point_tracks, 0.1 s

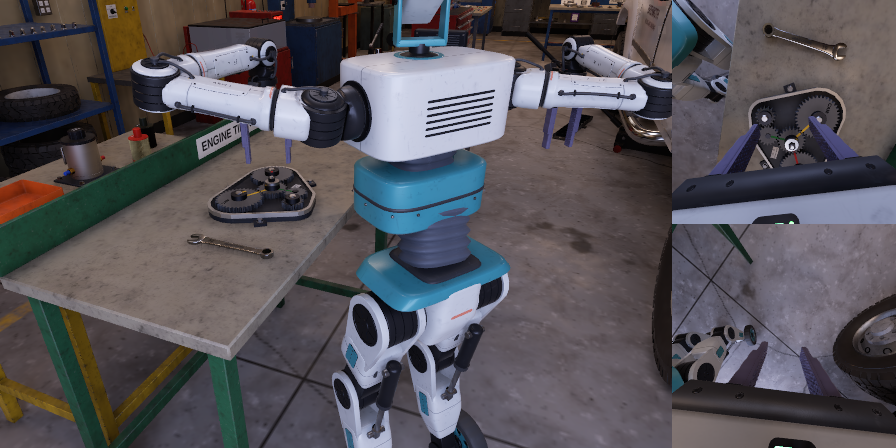R 635 -232 1398, 1 88 48, 98 -10 17, 60. L -173 -169 1249, 0 88 48, -100 1 -1, 90. Base. Camera 605, -1 -88 -47
0: (565.5, 100.1, 1.340)
1: (543.9, 143.0, 1.391)
2: (569.2, 140.9, 1.404)
10: (264.0, 110.6, 1.191)
11: (246.0, 157.0, 1.248)
12: (289.1, 156.7, 1.249)
base: (0.000, 0.000, 0.000)

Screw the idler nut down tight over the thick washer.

done
